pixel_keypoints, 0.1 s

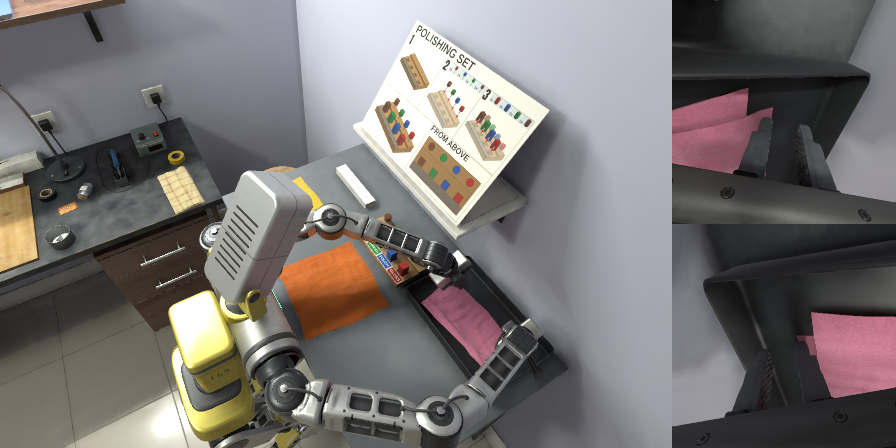R 498 304 1127, 39 17 90, -72 66 19, 24. L 379 172 1235, 58 43 69, 73 -66 -19, 24. Base. Camera 1881, -1 -63 -78

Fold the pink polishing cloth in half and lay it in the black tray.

R681674500688659499673677501 L610564502632576501618594502 B500500500
